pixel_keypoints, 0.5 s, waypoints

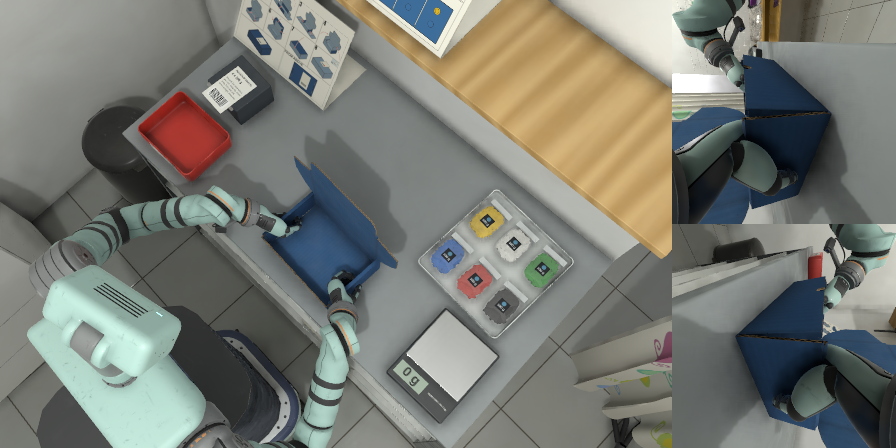R 42 140 1518, 55 -14 82, -56 -79 23, 3, tips 6 31 102, 17 46 102, 4 48 104. L -104 -9 1573, 48 -21 85, -76 -59 28, 3, tips 8 -30 103, 14 -45 103, 4 -47 106. Base. Camera 1511, -3 -32 -95

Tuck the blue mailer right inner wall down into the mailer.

R489611502520592502515584500t509525488i500491496m500492496 L426508504455489501459494502t508472486i502512494m500512494 B500500500
